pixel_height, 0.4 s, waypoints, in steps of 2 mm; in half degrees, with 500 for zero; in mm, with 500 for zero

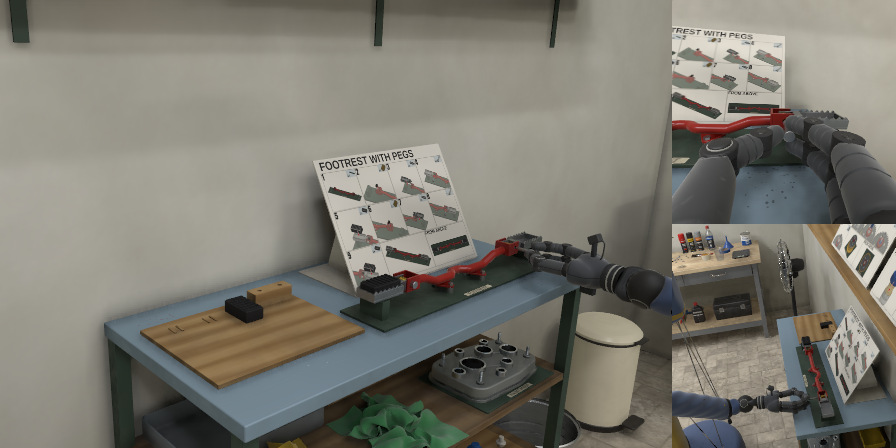R 471 480 1456, -62 1 79, 79 1 62, 1, tips 0 -11 176, 15 10 178, -15 13 178. Camera 1370, 1 28 96, 100 -3 0

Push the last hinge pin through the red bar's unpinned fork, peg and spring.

R533253445500499500499t500503499i500497499m500497498
